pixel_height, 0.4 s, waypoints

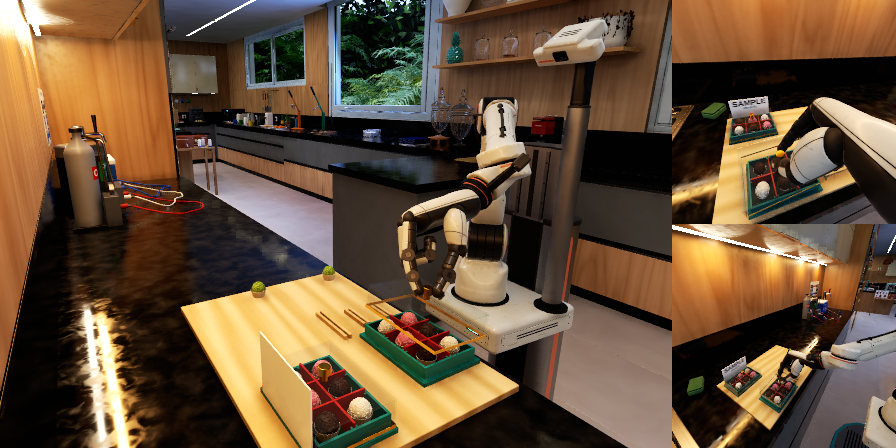R 151 295 666, -14 81 -57, -99 -13 5, 3, tips 22 48 176, 23 81 178, 9 64 89, -14 61 80, -31 59 72. Camera 425, 0 27 96, 100 0 0

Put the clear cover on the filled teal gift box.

R426293115500504500497t502516495i502484494m500500500r500500500l501500501
